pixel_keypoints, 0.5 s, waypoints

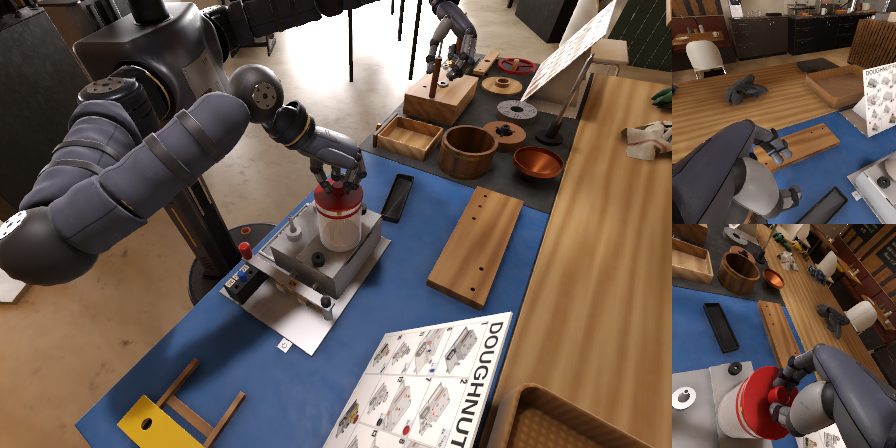R 4 -71 581, 6 67 74, 98 -18 9, 16, tips 15 31 124, 24 62 125, 6 62 125, -10 42 56, -22 42 51. L 234 -340 695, -32 89 34, -77 -45 45, 35, tips 15 -22 124, 23 -72 125, 6 -72 125, -10 -40 66, -22 -39 60. Base. Camera 625, -5 -66 -75

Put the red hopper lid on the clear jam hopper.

R497363516495449514506446512t502517494i498490497m500491496r500500500l501500500 L629180500592265502616274498t500500500i500501499r500500500l501500499 B500500500
